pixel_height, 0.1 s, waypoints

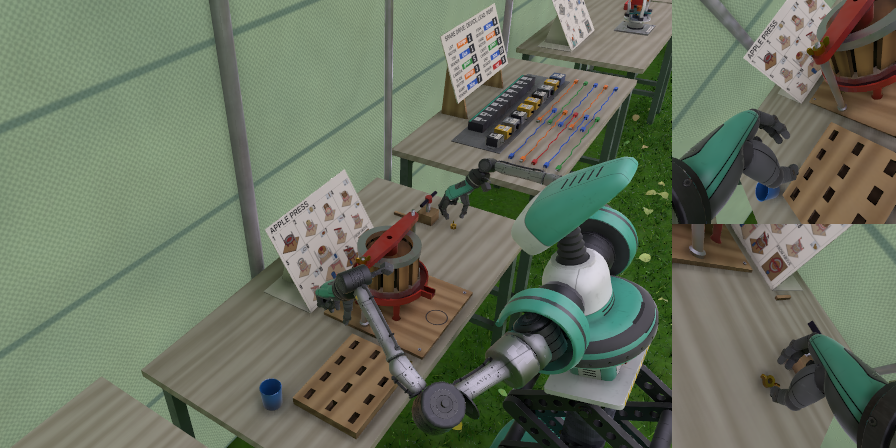R 374 1263 1856, 0 100 0, -100 0 7, 36, tips 15 21 125, 24 72 125, 6 72 125, -10 40 66, -22 39 60. L -34 1092 1175, 0 100 0, 49 0 -87, 42, tips 15 -18 124, 24 -75 125, 6 -75 125, -10 -40 66, -21 -39 60. Base. Camera 1309, -2 57 82, 100 4 0

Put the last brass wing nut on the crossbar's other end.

R453215041500500500501t500500500i501500500m500500500r499500500l501500500 L339313217500500500499t500499500i500500500r500500500l500500500 B500501500
